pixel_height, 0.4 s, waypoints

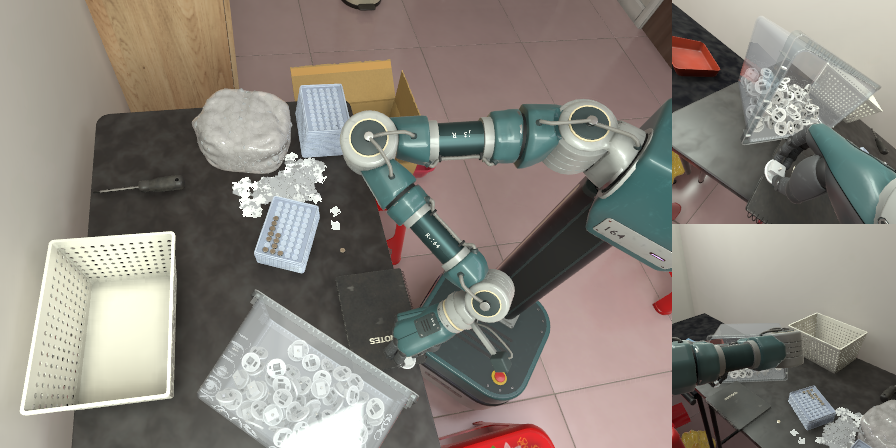R 222 881 215, -1 100 -7, -96 -3 -26, 14, tips 14 31 125, 24 60 126, 7 59 124, -10 43 56, -22 42 51. Camera 949, 9 87 49, 100 -10 0

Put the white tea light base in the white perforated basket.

R362296151504504515486t503520494i498490497m500494498r500499500l500500500
